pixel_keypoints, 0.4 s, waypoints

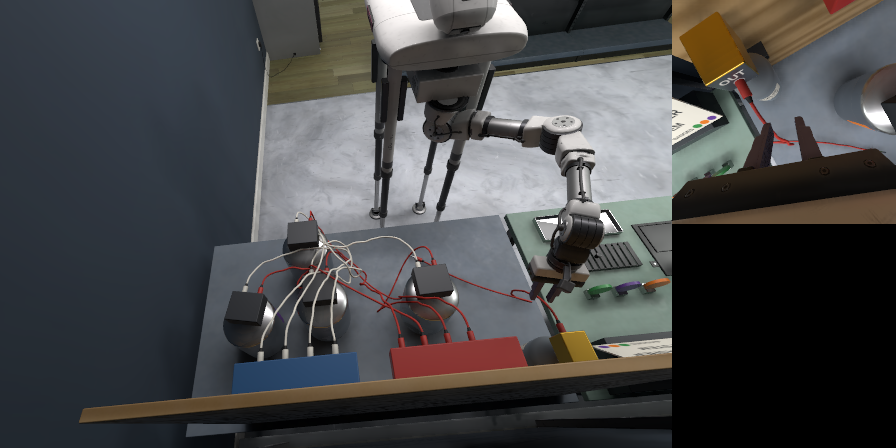R 541 189 827, 3 77 64, -98 -12 19, 31. Base. Camera 1910, -9 -53 -84

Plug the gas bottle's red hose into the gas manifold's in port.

R691520568680572561659555576 B500500500
